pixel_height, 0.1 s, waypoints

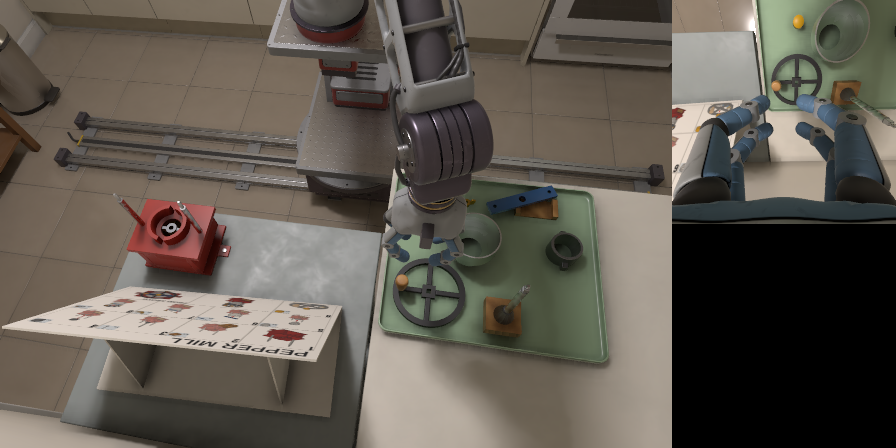R 83 633 292, 0 100 0, 99 0 -17, 29, tips 19 -22 147, 18 22 147, -18 22 147, -18 -22 147. Base. Camera 832, -6 88 46, 100 7 0

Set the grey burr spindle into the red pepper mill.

R453261202499500500501i500500500m500501500r500500500 B500501500
